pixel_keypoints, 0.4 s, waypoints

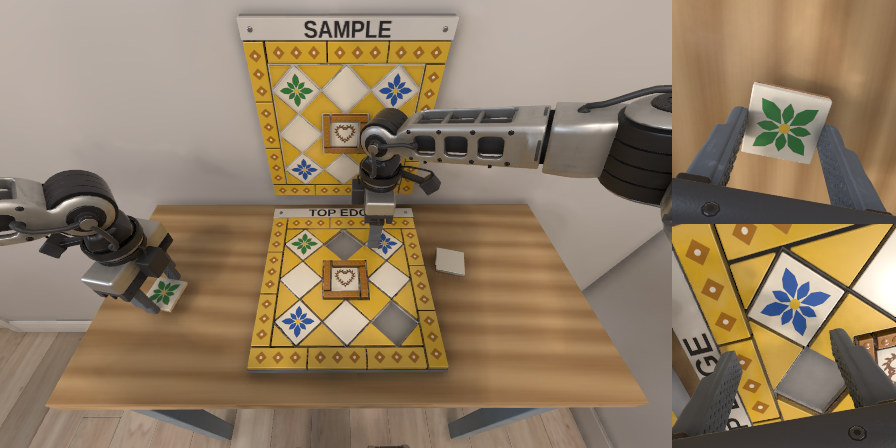R 72 6 587, 0 66 76, -2 76 -66, 67. L -296 112 498, 0 66 75, 19 -74 65, 54. Base. Head -1 49. Camera 503, 0 -66 -75

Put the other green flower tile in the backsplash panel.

R578441468565486474566537472 L387542459419582459396631475 B500500500 E500500
